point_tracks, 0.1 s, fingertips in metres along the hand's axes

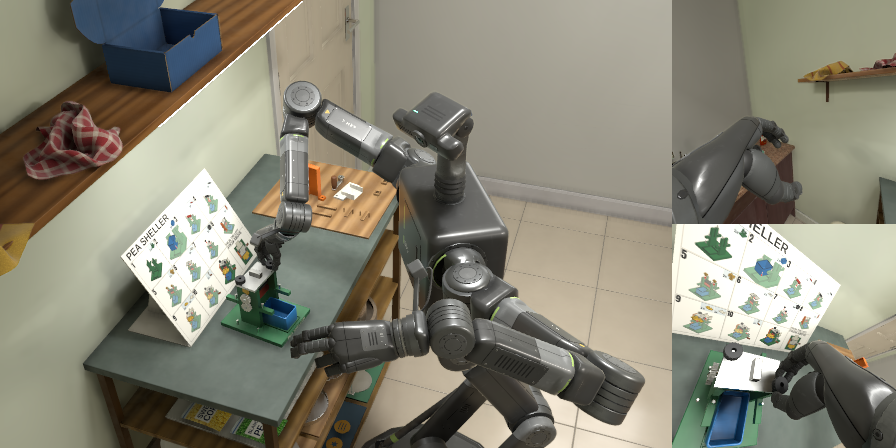R -170 100 1917, 3 80 60, -64 -44 63, 21, tips 15 28 124, 24 64 126, 6 64 126, -10 43 56, -22 42 51. L -32 201 1203, -65 34 69, 75 10 66, 61, tips 15 -8 124, 24 -85 125, 6 -85 125, -10 -40 66, -21 -39 59. Base. Camera 1382, -3 -80 -59
0: (265.1, 224.5, 1.845)
1: (274.0, 265.5, 1.904)
2: (264.7, 257.9, 1.930)
3 thumb: (0.015, 0.028, 0.124)
4 index: (0.024, 0.064, 0.126)
5 middle: (0.006, 0.064, 0.126)
6 ring: (-0.010, 0.043, 0.056)
7 little: (-0.022, 0.042, 0.051)
10: (365.2, 329.2, 1.121)
11: (334.2, 346.6, 1.230)
12: (295.7, 347.0, 1.176)
13 thumb: (0.015, -0.008, 0.124)
14 index: (0.024, -0.085, 0.125)
15 middle: (0.006, -0.085, 0.125)
16 ring: (-0.010, -0.040, 0.066)
17 little: (-0.021, -0.039, 0.059)
base: (0.000, 0.000, 0.000)

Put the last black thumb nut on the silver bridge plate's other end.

0: (265.0, 224.3, 1.846)
1: (277.1, 263.9, 1.909)
2: (261.5, 259.2, 1.926)
3 thumb: (0.015, 0.026, 0.124)
4 index: (0.024, 0.067, 0.126)
5 middle: (0.006, 0.066, 0.126)
6 ring: (-0.011, 0.043, 0.056)
10: (365.6, 329.0, 1.121)
11: (334.5, 346.4, 1.230)
12: (296.0, 346.7, 1.176)
17 little: (-0.021, -0.039, 0.060)
